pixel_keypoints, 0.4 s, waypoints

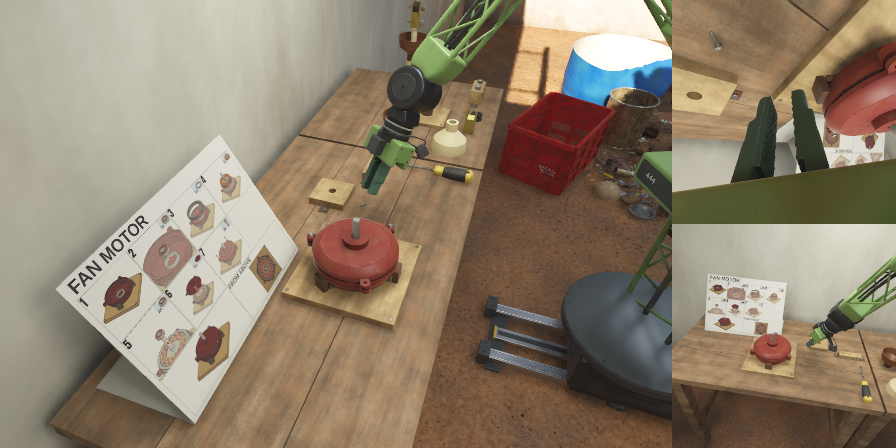R 72 -71 1068, -37 84 38, 46 53 -72, 17. Base. Camera 728, 0 -76 -65

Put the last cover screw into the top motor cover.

R524398547519455572525467574 B500500500
